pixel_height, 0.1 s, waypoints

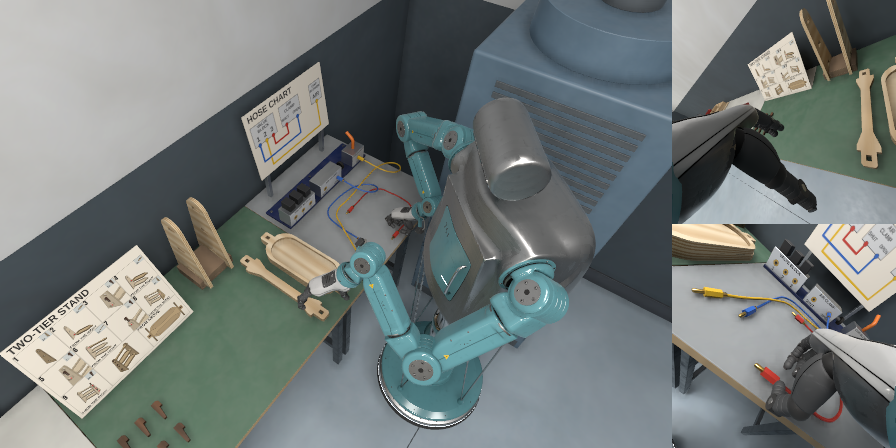R 228 1295 979, -3 100 -4, -80 0 60, 12, tips 18 27 106, 17 66 107, 6 43 74. L -35 1029 546, 0 100 0, 99 0 14, 96, tips 15 12 123, 21 -106 124, 4 -106 125. Base. Camera 1315, 0 79 62, 100 0 0

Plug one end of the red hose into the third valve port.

R396232009500497500501t500500499i500500500m500500500 L324299286 B500499500
